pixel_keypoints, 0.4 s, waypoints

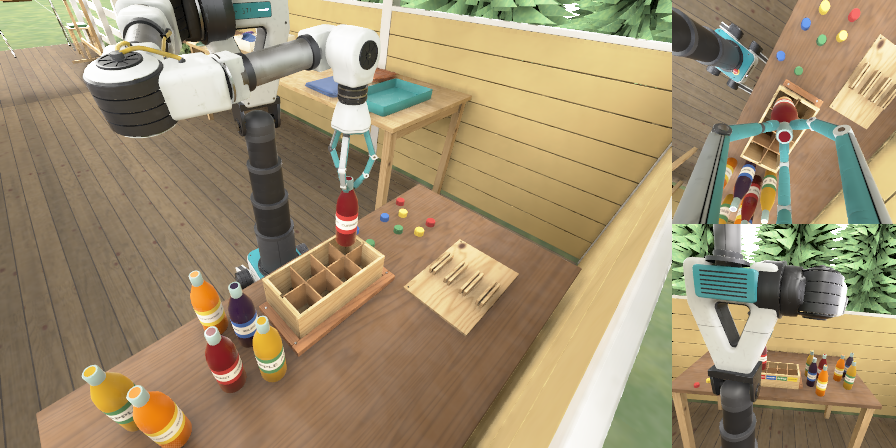R 30 -97 759, -1 76 65, 67 49 -55, 18, tips 0 -14 199, 13 8 199, -14 9 199. Base. Camera 721, 2 -76 -66

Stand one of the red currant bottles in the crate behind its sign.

R512398541508459531513465542t500516495i476489490m523487490 B500500500
